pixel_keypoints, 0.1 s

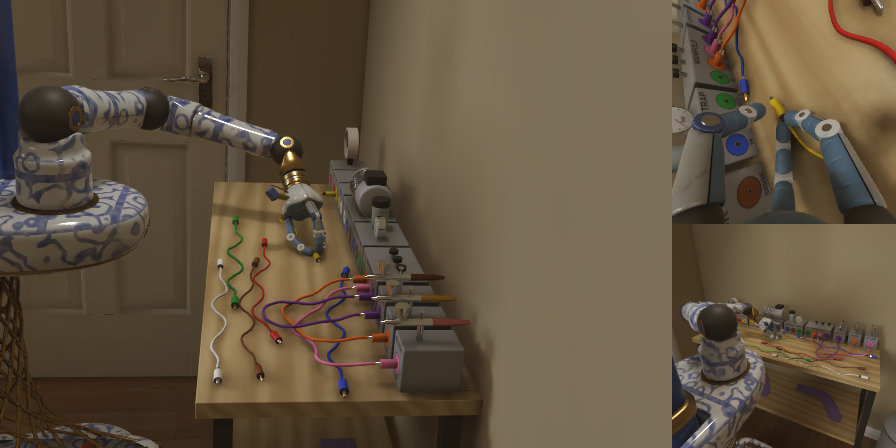R -47 52 1690, 26 86 -43, -29 50 82, 17, tips 0 -32 146, 8 4 147, -8 4 148. Base. Camera 660, 6 -93 -35

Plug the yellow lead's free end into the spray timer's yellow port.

R464463500479532504476539497t500501500i495501498m505500498 B500500500
